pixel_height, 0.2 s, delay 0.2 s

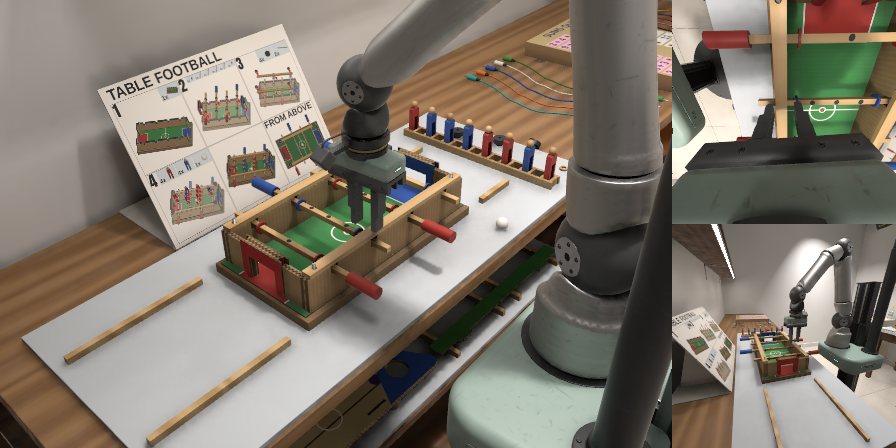R 23 594 876, 0 100 1, -77 -1 64, 28. Base. Camera 715, -2 57 82, 100 4 0

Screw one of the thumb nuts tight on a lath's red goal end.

R388175141500444499503 B500500500
